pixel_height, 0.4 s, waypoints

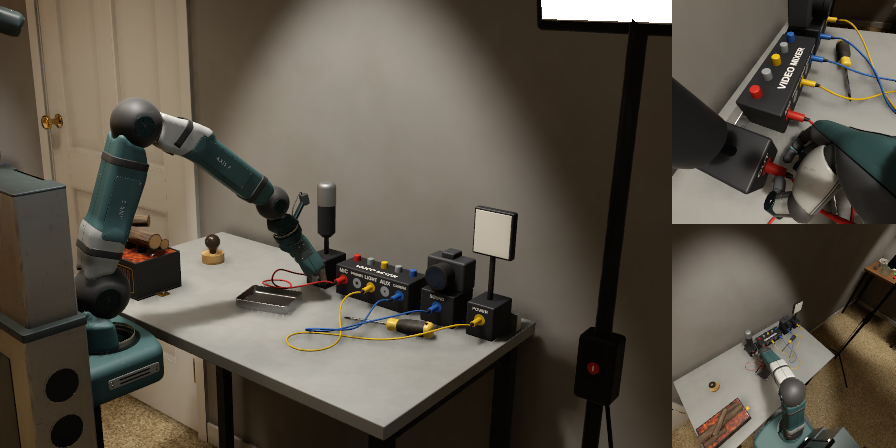R -58 630 1704, -3 71 70, 65 55 -53, 13, tips 17 27 107, 18 66 108, 6 44 73. Camera 669, 0 28 96, 100 -1 0

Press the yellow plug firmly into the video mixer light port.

R312264079500499499493t501504499i500496499m500500500
